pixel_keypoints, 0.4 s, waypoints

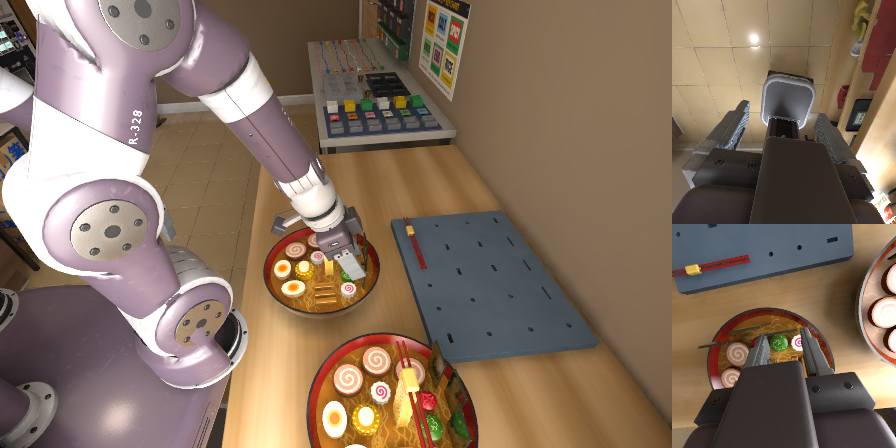R 35 70 619, 40 66 64, 10 66 -74, 46. L -428 20 749, 3 75 67, 99 4 -10, 94. Base. Camera 594, -3 -74 -67

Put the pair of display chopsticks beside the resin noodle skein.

R491477475515524479520563477 L288448500 B500500500
